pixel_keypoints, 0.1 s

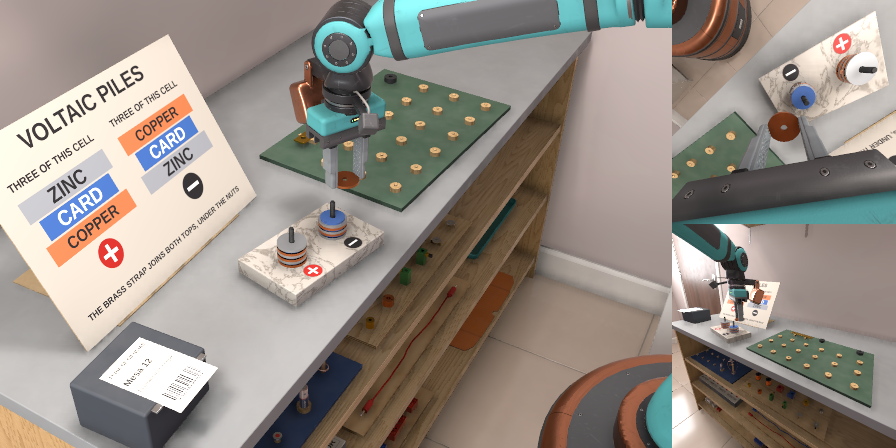R 14 -76 1232, -1 80 60, -83 32 -45, 40. Camera 775, 1 -81 -59

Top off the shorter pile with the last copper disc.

R496341476501444470490450484
